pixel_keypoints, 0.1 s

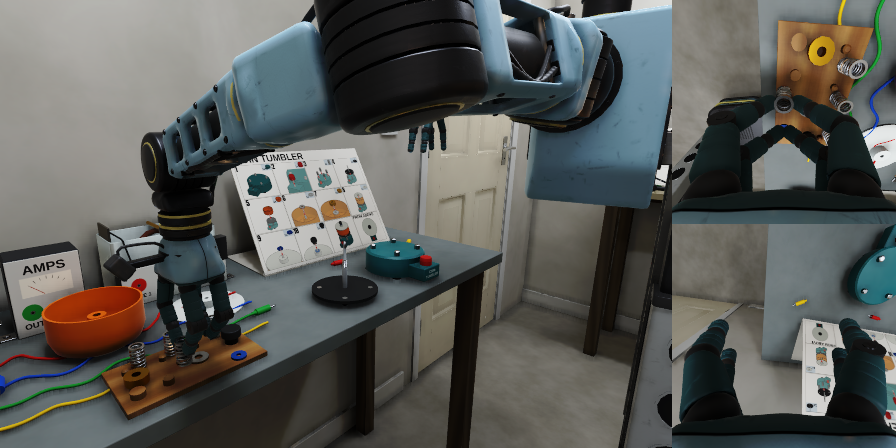R 254 -214 1093, 1 97 23, -61 19 -77, 112, tips 19 -66 131, 19 66 131, -19 66 131, -19 -66 131. L -178 142 505, 0 97 24, -73 -16 66, 14, tips 19 15 130, 19 -15 131, -19 -6 128, -19 6 128. Base. Camera 321, -1 -97 -23

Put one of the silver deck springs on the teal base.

R592316500 L368453512372587502379592520t500493497i500513495m500504498r500496498 B500500500
